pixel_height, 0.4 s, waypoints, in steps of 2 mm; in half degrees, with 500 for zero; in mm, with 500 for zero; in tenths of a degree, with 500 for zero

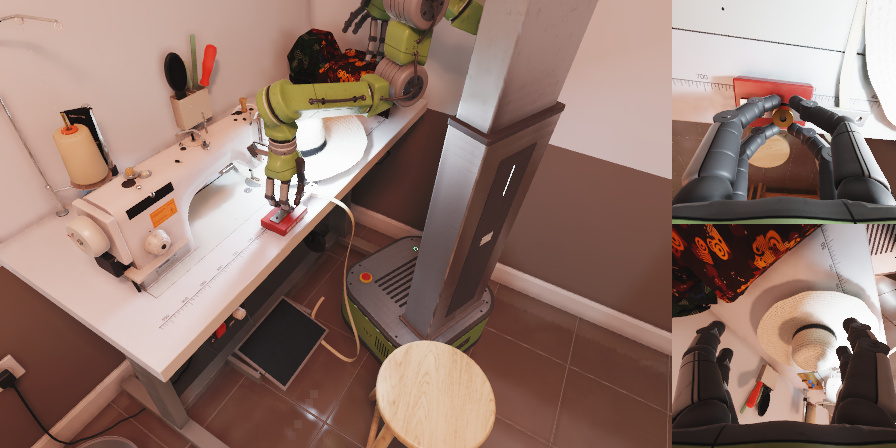R 86 447 1242, -33 94 9, 42 23 -88, 126, tips 18 -74 147, 18 74 147, -18 74 147, -18 -74 147. L -98 647 768, 0 100 0, 44 -1 90, 8, tips 18 12 147, 18 -12 146, -18 -12 147, -18 12 147. Base. Camera 1455, 2 68 73, 100 -3 0

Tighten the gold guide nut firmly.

R361043504r500500500 L286201404500498500492t500495500i500505500m500505500r500495500 B500500500
